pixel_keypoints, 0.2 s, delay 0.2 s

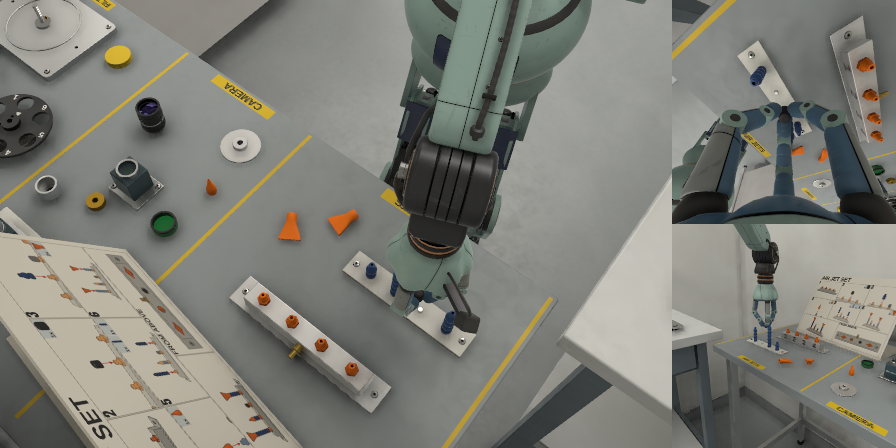R 104 86 817, 0 50 87, -99 -14 8, 10, tips 0 -12 147, 12 7 147, -11 7 147. Camera 842, 0 -49 -87

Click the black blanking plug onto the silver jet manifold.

R517535468522604473507600472t500511494i486491492m514492492
